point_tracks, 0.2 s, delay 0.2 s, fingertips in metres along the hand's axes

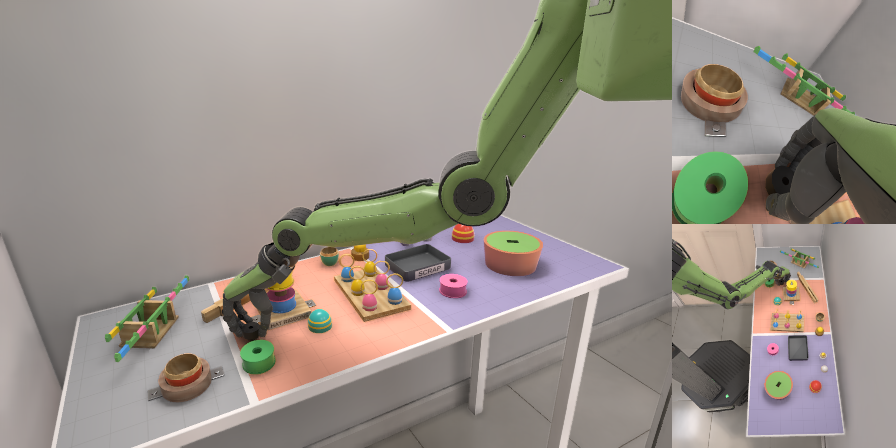R -158 195 793, 6 92 38, -97 -3 22, 27, tips 15 26 124, 21 68 126, 4 68 125, -13 62 121. Base. Camera 498, -6 -92 -38
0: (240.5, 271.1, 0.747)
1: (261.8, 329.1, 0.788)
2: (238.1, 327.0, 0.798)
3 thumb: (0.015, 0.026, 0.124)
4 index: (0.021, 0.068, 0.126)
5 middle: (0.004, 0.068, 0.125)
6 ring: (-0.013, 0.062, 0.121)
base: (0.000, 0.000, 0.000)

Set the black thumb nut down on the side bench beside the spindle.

0: (241.2, 273.5, 0.749)
1: (258.7, 330.9, 0.792)
2: (242.4, 329.4, 0.799)
3 thumb: (0.015, 0.035, 0.122)
4 index: (0.020, 0.061, 0.124)
5 middle: (0.004, 0.064, 0.124)
